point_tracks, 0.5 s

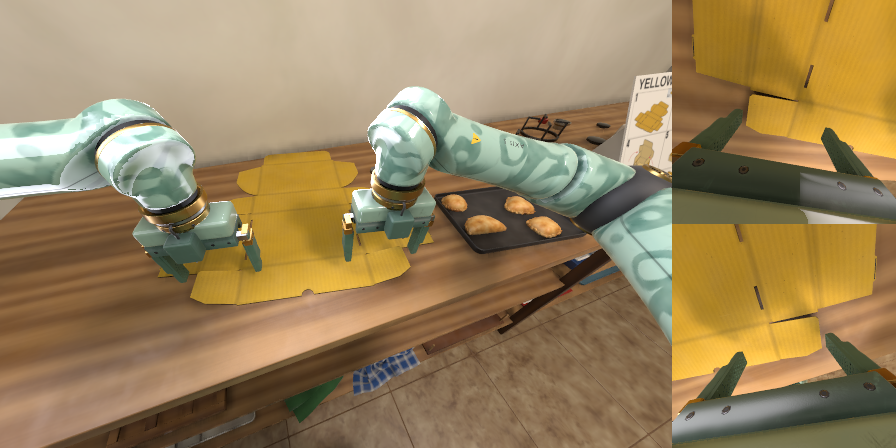R 81 46 402, -1 71 70, 99 -10 12, 110. L -193 74 373, 1 70 71, 99 -13 11, 110. Base. Camera 367, 0 -71 -70
0: (392.8, 194.8, 0.318)
1: (344.3, 252.6, 0.394)
2: (414.3, 244.3, 0.409)
10: (183.5, 214.6, 0.288)
11: (259.0, 261.6, 0.380)
12: (177.7, 273.2, 0.366)
base: (0.000, 0.000, 0.000)

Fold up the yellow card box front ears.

0: (393.3, 211.2, 0.341)
1: (343.4, 262.1, 0.413)
2: (409.0, 256.7, 0.434)
10: (189.1, 231.9, 0.310)
11: (263.1, 270.5, 0.399)
12: (188.8, 284.5, 0.392)
